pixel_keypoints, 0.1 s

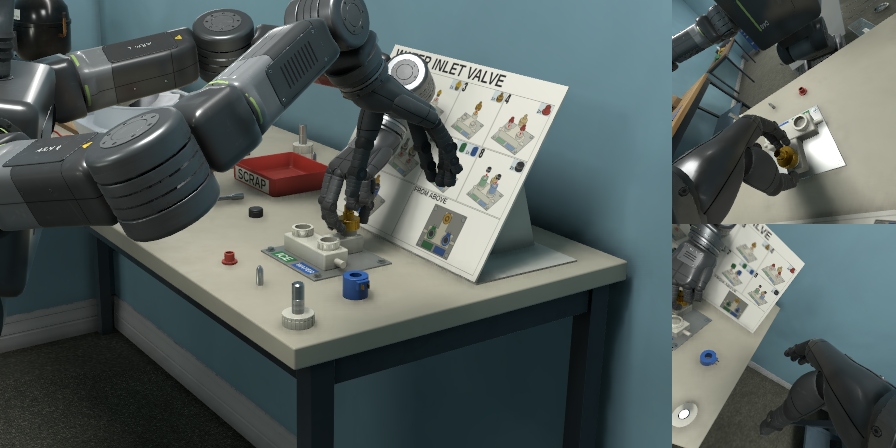R 70 -51 1324, -1 95 31, 85 -16 50, 96, tips 15 -12 123, 21 106 124, 4 106 125, -13 107 122, -28 104 102. L 20 -8 1664, -2 95 31, 72 -20 67, 40, tips 15 -19 125, 24 -74 125, 6 -74 126, -10 -40 66, -21 -39 59. Camera 564, 1 -95 -31

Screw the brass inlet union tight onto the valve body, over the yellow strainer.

R560284500 L514374500525487497500496502t500495500i500505500m500506500r500500500l500500500
